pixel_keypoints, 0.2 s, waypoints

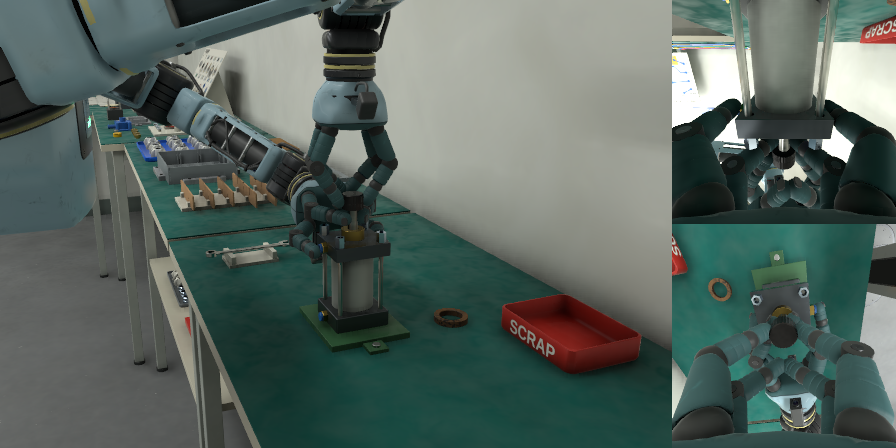R 15 -38 785, 0 96 29, -98 6 -21, 19, tips 19 -18 130, 19 17 130, -19 5 126, -19 -5 126. L 18 9 787, 36 34 -87, 93 -11 34, 70, tips 18 39 131, 19 -48 131, -19 -10 131, -19 11 131. Base. Camera 359, -1 -96 -29

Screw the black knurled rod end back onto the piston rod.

R522300498530453487512450510t500526487i500462476m500476484r500524484 L481464501542504497484515504t500472493i500543490m500533479r500467479
